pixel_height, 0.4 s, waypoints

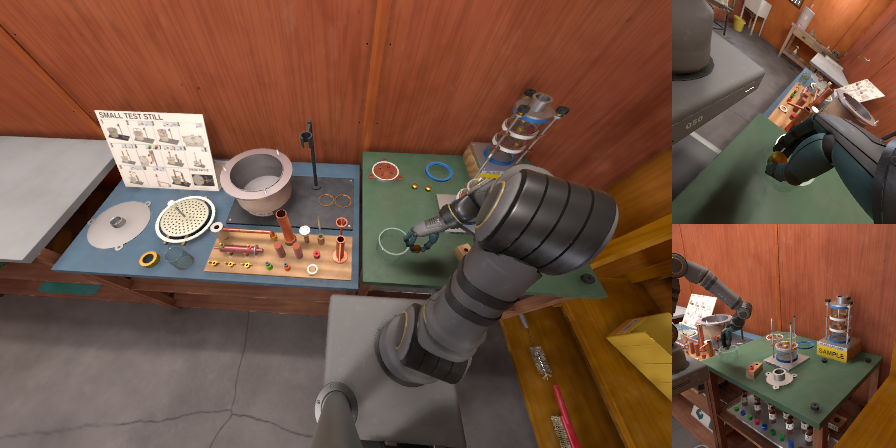R 231 571 286, -2 98 -20, -100 0 10, 15, tips 13 24 105, 18 50 105, 3 53 105. Base. Camera 666, 0 84 54, 100 0 0

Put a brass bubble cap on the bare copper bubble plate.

R416237111500519500485t501510498i499494498m500496498 B500500500
